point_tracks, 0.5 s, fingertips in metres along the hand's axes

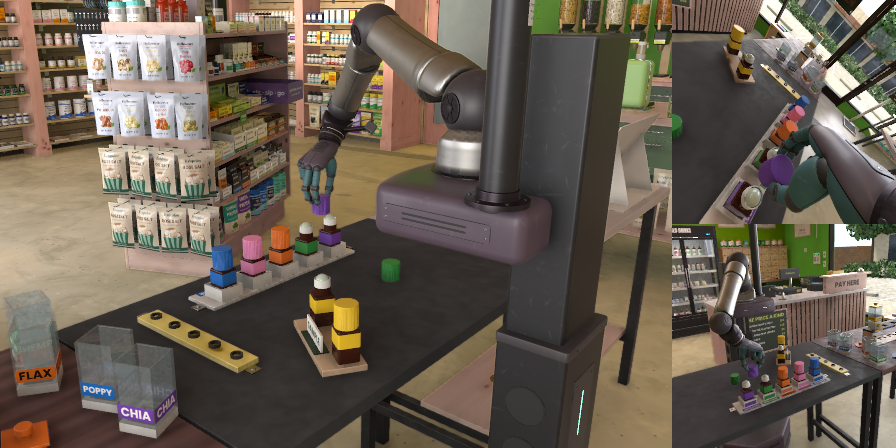R -37 -66 1586, -1 95 30, -57 24 -78, 35, tips 15 21 124, 24 72 125, 6 71 125, -10 42 56, -22 42 51. Base. Camera 582, 0 -95 -30
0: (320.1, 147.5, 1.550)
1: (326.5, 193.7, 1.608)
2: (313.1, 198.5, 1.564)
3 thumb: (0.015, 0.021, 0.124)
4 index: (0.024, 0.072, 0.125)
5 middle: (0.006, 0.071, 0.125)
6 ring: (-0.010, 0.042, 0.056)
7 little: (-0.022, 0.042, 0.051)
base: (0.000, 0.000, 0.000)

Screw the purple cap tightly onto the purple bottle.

0: (330.7, 149.8, 1.581)
1: (334.2, 195.5, 1.635)
2: (326.6, 199.2, 1.600)
3 thumb: (0.015, 0.031, 0.122)
4 index: (0.023, 0.067, 0.124)
5 middle: (0.006, 0.066, 0.123)
6 ring: (-0.010, 0.042, 0.057)
7 little: (-0.021, 0.041, 0.052)
